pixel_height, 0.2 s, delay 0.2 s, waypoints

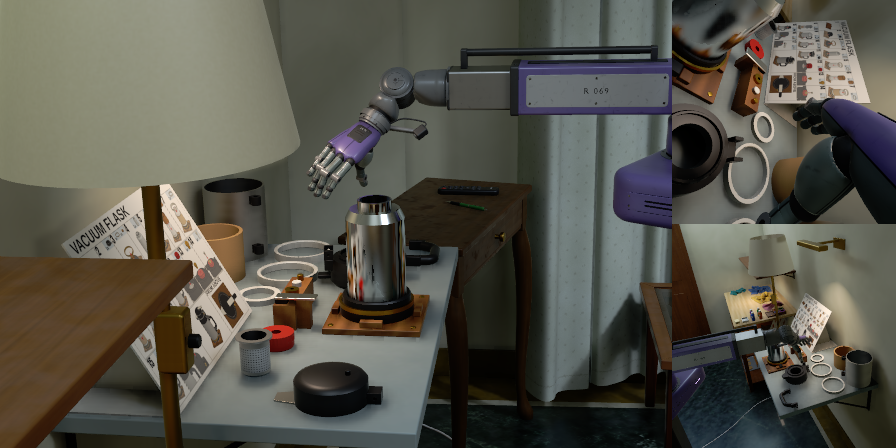R -7 518 1987, -33 93 17, -57 -4 -82, 93, tips 15 -26 114, 21 118 109, 4 120 113, -13 121 110, -29 115 87. Base. Camera 694, -1 28 96, 100 4 0

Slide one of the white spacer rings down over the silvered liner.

R332201144510495517500t500504502i500497502m500500500r500500500l500500500 B500500500
